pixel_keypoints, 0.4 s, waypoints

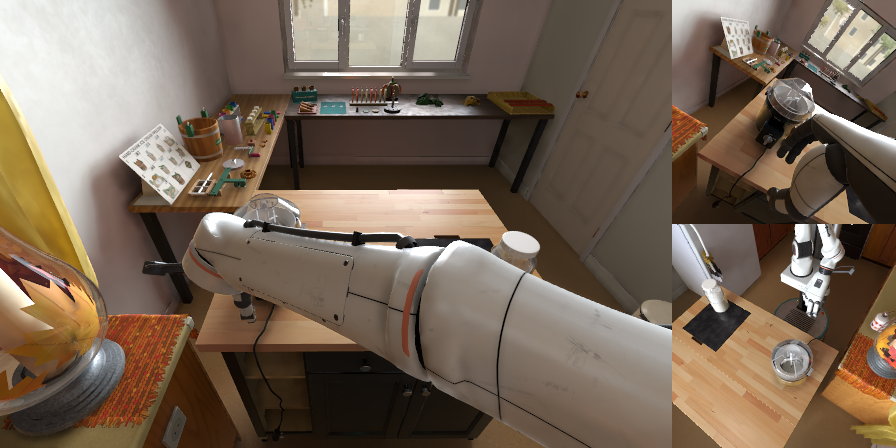R -168 157 633, -7 80 60, 3 -60 80, 54, tips 21 29 177, 33 104 178, 9 105 178, -14 57 93, -30 55 84. Base. Head 0 38. Camera 1663, 0 -79 -61

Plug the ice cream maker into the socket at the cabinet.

R402639447410723451419665462t500500500i500500500m500500500r500500500l500500500
